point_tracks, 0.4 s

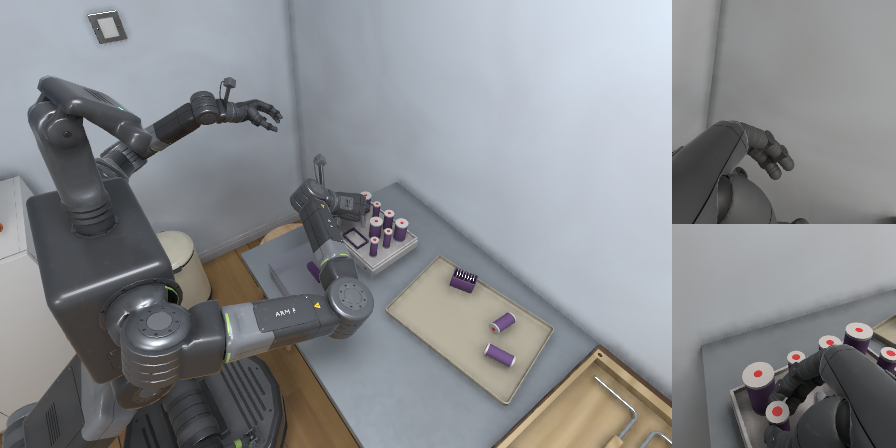R 49 -56 1083, 6 9 99, 100 7 -7, 16, tips 15 31 124, 24 62 126, 6 63 125, -10 43 56, -22 42 51. L -192 -321 1159, 82 44 37, -7 71 -70, 45, tips 15 -17 124, 24 -77 125, 6 -77 125, -10 -40 66, -21 -39 59. Base. Camera 823, 0 -70 -71
0: (350.8, 197.6, 0.964)
1: (345.4, 203.7, 1.084)
2: (357.6, 204.5, 1.082)
3: (0.015, 0.031, 0.124)
4: (0.024, 0.062, 0.126)
5: (0.006, 0.063, 0.125)
6: (-0.010, 0.043, 0.056)
7: (-0.022, 0.042, 0.051)
10: (240.0, 100.4, 1.115)
11: (272.6, 127.3, 1.137)
12: (276.4, 116.6, 1.182)
13: (0.015, -0.017, 0.124)
14: (0.024, -0.077, 0.125)
15: (0.006, -0.077, 0.125)
16: (-0.010, -0.040, 0.066)
17: (-0.021, -0.039, 0.059)
base: (0.000, 0.000, 0.000)

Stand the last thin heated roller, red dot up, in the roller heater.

0: (351.0, 197.6, 0.964)
1: (344.2, 203.6, 1.085)
2: (359.1, 204.6, 1.082)
3: (0.015, 0.026, 0.124)
4: (0.024, 0.068, 0.126)
5: (0.006, 0.068, 0.125)
6: (-0.011, 0.043, 0.055)
10: (240.0, 100.4, 1.115)
11: (272.6, 127.3, 1.137)
12: (276.4, 116.7, 1.182)
14: (0.024, -0.076, 0.125)
